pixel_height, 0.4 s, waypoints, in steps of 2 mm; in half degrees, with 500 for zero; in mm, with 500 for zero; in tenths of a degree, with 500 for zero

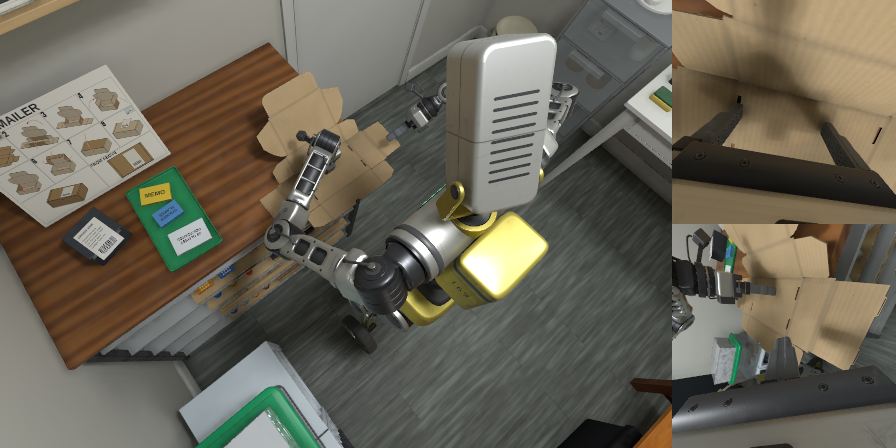R 221 974 660, -72 59 -36, 15 65 75, 0. L -8 1044 573, -12 98 14, 78 0 63, 110. Base. Camera 1921, 4 94 35, 100 -5 0

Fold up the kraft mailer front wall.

R395158460531496498500 L317171433494499499501
